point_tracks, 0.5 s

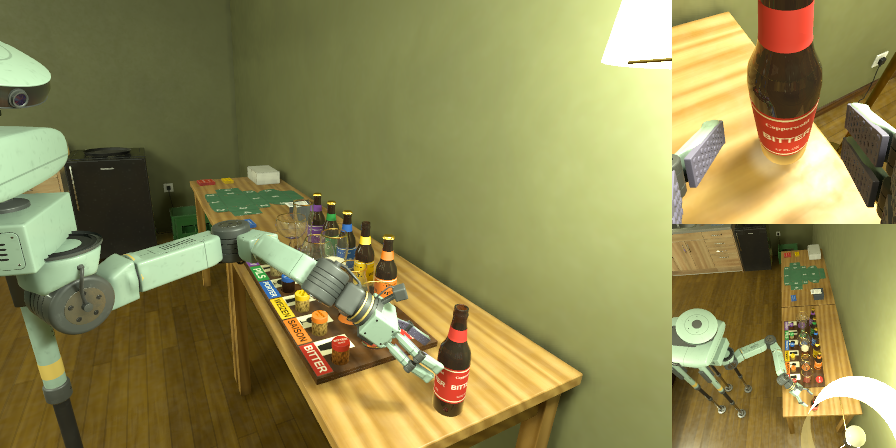R 176 252 751, 80 59 14, -7 32 -95, 86. Base. Camera 602, 2 -95 -33
0: (377.2, 318.7, 0.734)
1: (421.8, 336.4, 0.801)
2: (430.0, 371.3, 0.701)
base: (0.000, 0.000, 0.000)

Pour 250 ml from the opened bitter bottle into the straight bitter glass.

0: (402.8, 330.2, 0.739)
1: (445.5, 347.2, 0.803)
2: (456.5, 381.7, 0.707)
